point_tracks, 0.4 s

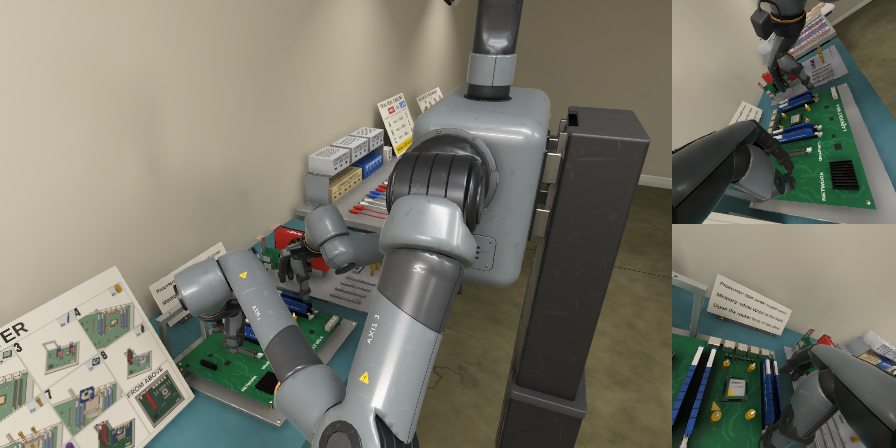R -93 142 1083, -3 90 43, -52 -38 77, 81, tips 17 -3 124, 28 93 125, 6 96 125, -13 40 66. L -193 226 892, 0 90 43, 6 43 -90, 0, tips 17 -36 124, 24 -56 125, 6 -44 75, -13 -40 67. Base. Camera 702, 0 -90 -43
0: (294.2, 238.4, 1.031)
1: (304.9, 295.4, 1.044)
2: (285.2, 274.3, 1.122)
3: (0.017, -0.003, 0.124)
4: (0.028, 0.093, 0.125)
5: (0.006, 0.096, 0.125)
6: (-0.013, 0.040, 0.066)
10: (227.3, 288.4, 0.840)
11: (233.0, 345.1, 0.883)
12: (234.4, 338.2, 0.901)
13: (0.017, -0.036, 0.124)
14: (0.024, -0.056, 0.125)
15: (0.006, -0.044, 0.075)
16: (-0.013, -0.040, 0.067)
base: (0.000, 0.000, 0.000)

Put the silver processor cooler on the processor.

0: (299.1, 220.9, 1.057)
1: (310.2, 275.7, 1.074)
2: (290.0, 258.1, 1.144)
3: (0.017, 0.001, 0.124)
4: (0.028, 0.091, 0.125)
5: (0.006, 0.091, 0.125)
10: (227.3, 288.4, 0.840)
11: (233.0, 345.1, 0.882)
12: (234.5, 338.2, 0.901)
15: (0.006, -0.044, 0.076)
